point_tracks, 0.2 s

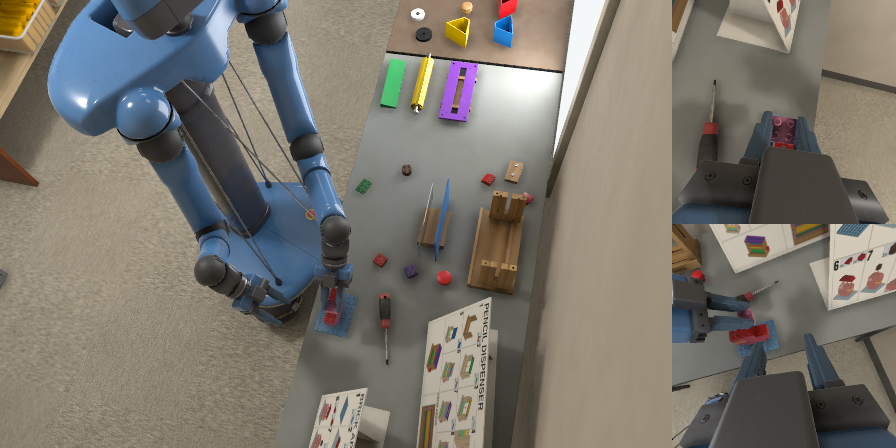R -145 226 1656, 72 51 47, -36 86 -38, 50. L -11 221 1735, -4 92 39, -97 -13 20, 30. Base. Camera 1779, -13 -44 -89
0: (242.3, 288.8, 1.599)
1: (284.2, 297.9, 1.669)
2: (273.6, 322.5, 1.643)
10: (332.9, 264.8, 1.689)
11: (322.1, 302.9, 1.740)
12: (340.0, 305.8, 1.730)
base: (0.000, 0.000, 0.000)

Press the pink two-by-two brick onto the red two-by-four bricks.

0: (242.3, 288.7, 1.599)
1: (284.2, 297.7, 1.669)
2: (273.6, 322.4, 1.642)
10: (329.2, 272.5, 1.694)
11: (322.0, 310.8, 1.743)
12: (329.0, 312.4, 1.739)
